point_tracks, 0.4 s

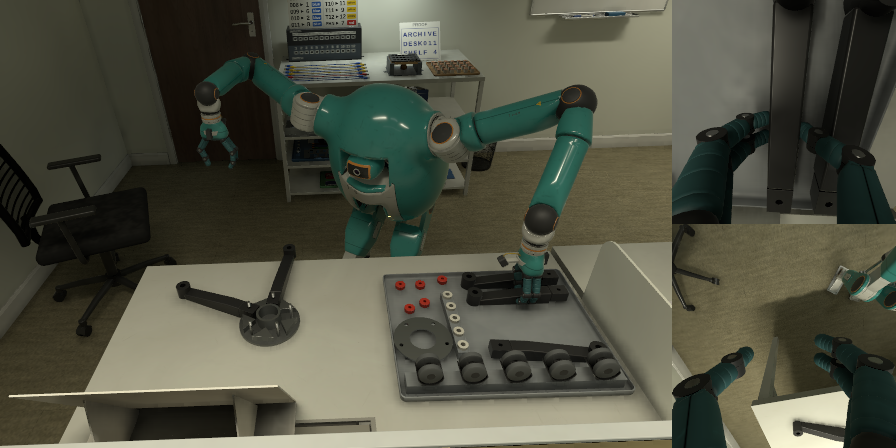R -389 -206 1526, 3 83 56, 99 7 -14, 67, tips 0 -43 145, 12 41 147, -12 42 147. L 487 184 1198, 3 83 56, -2 -56 83, 26, tips 0 22 145, 12 -21 146, -12 -21 146. Base. Camera 872, -3 -82 -56
0: (212.5, 127.7, 1.459)
1: (206.6, 160.9, 1.533)
2: (231.2, 162.1, 1.520)
3: (0.000, -0.043, 0.145)
4: (0.012, 0.041, 0.147)
5: (-0.012, 0.042, 0.147)
10: (529.8, 256.8, 1.131)
11: (517.0, 287.0, 1.217)
12: (523.3, 298.9, 1.179)
13: (0.000, 0.022, 0.145)
14: (0.012, -0.021, 0.146)
15: (-0.012, -0.021, 0.146)
base: (0.000, 0.000, 0.000)

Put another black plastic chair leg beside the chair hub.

0: (212.5, 127.7, 1.459)
1: (206.6, 160.9, 1.533)
2: (231.3, 162.1, 1.520)
4: (0.012, 0.042, 0.147)
10: (530.7, 251.6, 1.122)
11: (518.8, 284.2, 1.201)
12: (523.1, 292.2, 1.176)
13: (0.000, -0.006, 0.132)
14: (0.012, 0.002, 0.138)
15: (-0.012, 0.001, 0.138)
